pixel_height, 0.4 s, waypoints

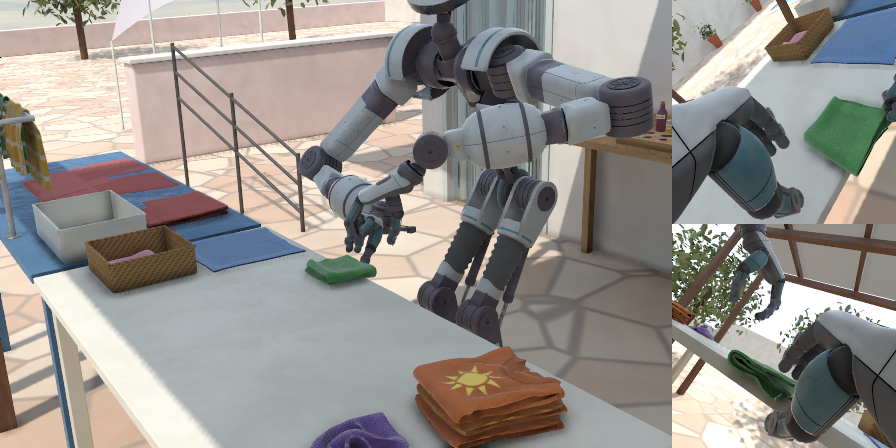R 24 734 2045, -33 56 -76, -23 -83 -52, 56, tips 21 20 154, 30 96 155, 6 96 155. L 62 614 1837, -9 100 1, 100 9 -1, 57, tips 21 -19 153, 30 -96 155, 6 -97 155. Base. Camera 747, -2 30 95, 100 5 0

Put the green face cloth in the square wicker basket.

R349260019492500503501t500500500i500500500 L374235133500500500499t500500500i500500500m500500499 B500500500
